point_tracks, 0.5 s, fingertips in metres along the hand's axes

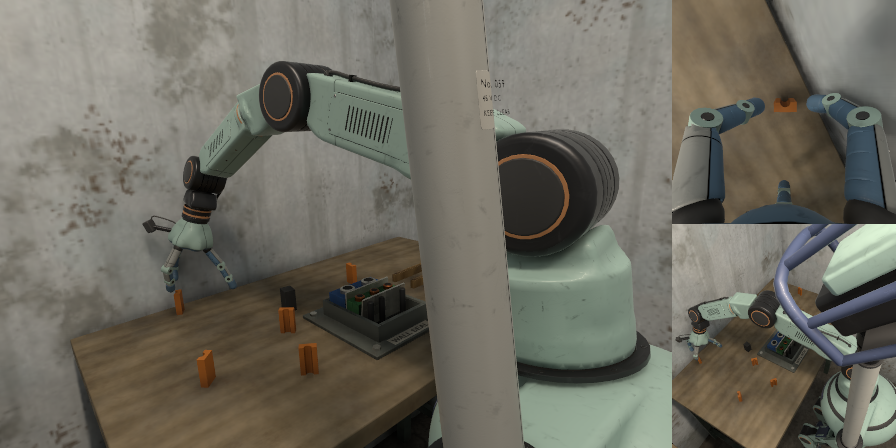R -350 133 921, -27 95 17, 30 -9 95, 105, tips 0 -33 146, 33 17 146, -97 56 127. Base. Camera 397, -6 -97 -24
0: (191.6, 231.5, 0.900)
1: (161.0, 288.1, 0.861)
2: (197.9, 275.7, 0.980)
3 thumb: (0.000, -0.033, 0.146)
4 index: (0.033, 0.017, 0.146)
5 middle: (-0.097, 0.056, 0.127)
base: (0.000, 0.000, 0.000)

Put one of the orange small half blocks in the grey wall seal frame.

0: (192.9, 240.8, 0.911)
1: (162.1, 297.6, 0.867)
2: (200.1, 284.2, 0.992)
3 thumb: (0.000, -0.032, 0.146)
4 index: (0.040, 0.022, 0.147)
